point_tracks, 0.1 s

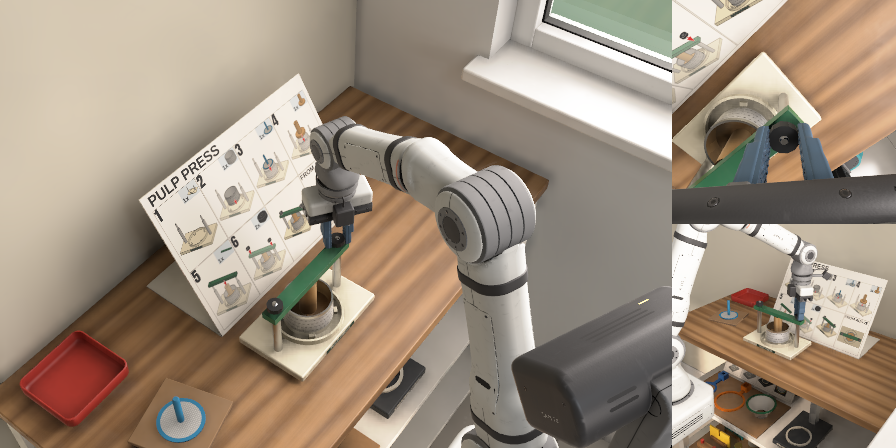R 2 24 1473, 0 67 74, 95 -23 21, 25. Base. Camera 2061, 1 -67 -74
0: (336.0, 188.8, 1.385)
1: (323.8, 239.7, 1.469)
2: (348.2, 233.8, 1.478)
base: (0.000, 0.000, 0.000)

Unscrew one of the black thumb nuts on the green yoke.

0: (336.1, 186.4, 1.382)
1: (326.3, 236.9, 1.467)
2: (345.7, 232.2, 1.474)
base: (0.000, 0.000, 0.001)
